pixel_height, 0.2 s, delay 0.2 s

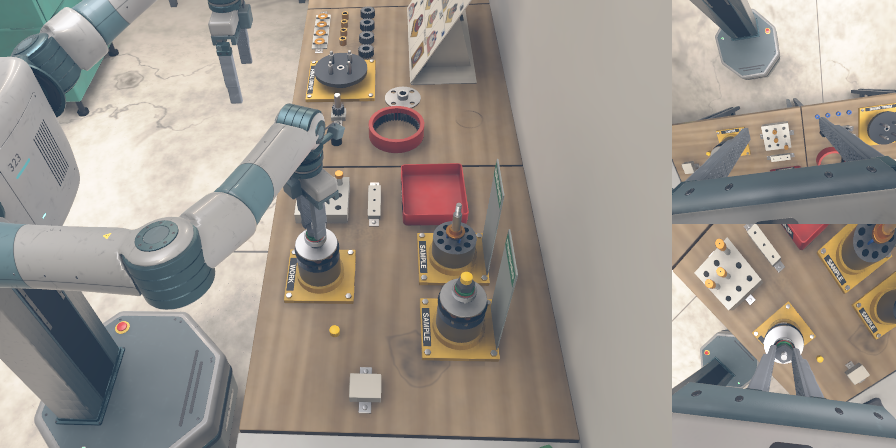R -104 920 791, 0 100 0, 63 0 -78, 29. L -250 756 1077, 0 100 0, 5 0 100, 128. Base. Camera 1094, -5 76 65, 100 6 0

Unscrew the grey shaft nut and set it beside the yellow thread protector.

R313226174500500500512 L240076338500500500500 B500500500
